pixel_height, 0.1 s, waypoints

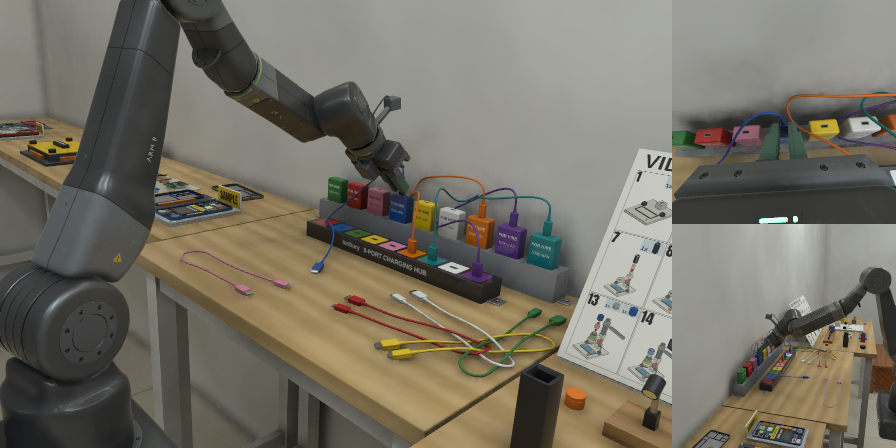R 133 261 1120, 52 70 49, 68 0 -73, 11. Base. Camera 385, 1 29 96, 100 -4 0

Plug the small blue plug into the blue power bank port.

R397189114499500501489 B500500500
